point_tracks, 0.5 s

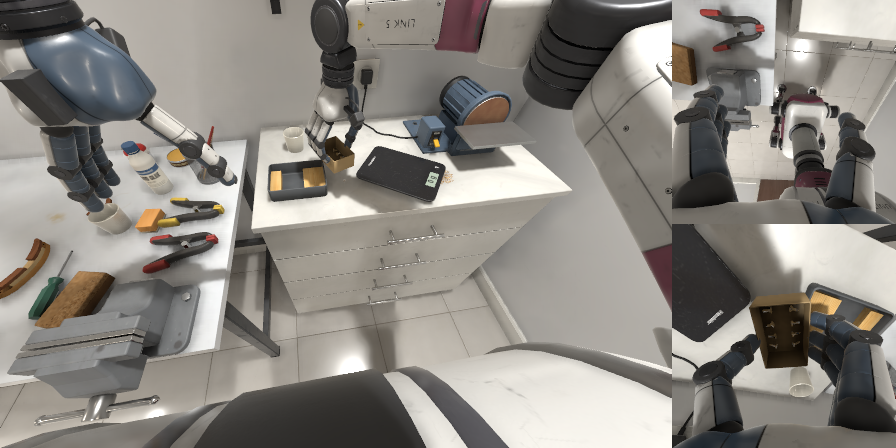R -2 -188 547, -4 57 82, -86 40 -32, 55, tips 0 -37 145, 23 35 146, 0 35 146, -23 35 146. L -215 -54 278, 0 61 79, 99 -12 9, 126, tips 0 76 145, 23 -74 147, 0 -74 147, -23 -74 147. Camera 427, 0 -61 -79
0: (336.1, 94.8, 0.448)
1: (347.0, 141.6, 0.559)
2: (320.6, 150.5, 0.535)
3: (0.000, -0.037, 0.145)
4: (0.023, 0.035, 0.146)
5: (0.000, 0.035, 0.146)
6: (-0.023, 0.035, 0.146)
10: (71.5, 68.1, 0.183)
11: (222.5, 173.8, 0.285)
12: (98.1, 186.3, 0.272)
13: (0.000, 0.076, 0.145)
14: (0.023, -0.074, 0.147)
15: (0.000, -0.074, 0.147)
16: (-0.023, -0.074, 0.147)

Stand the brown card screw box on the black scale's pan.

0: (388.3, 90.3, 0.463)
1: (384.0, 136.4, 0.574)
2: (370.1, 146.5, 0.547)
3: (0.000, -0.026, 0.143)
4: (0.023, 0.030, 0.146)
5: (0.000, 0.030, 0.146)
6: (-0.023, 0.029, 0.145)
10: (71.3, 68.0, 0.183)
11: (222.4, 173.9, 0.285)
12: (97.8, 186.2, 0.272)
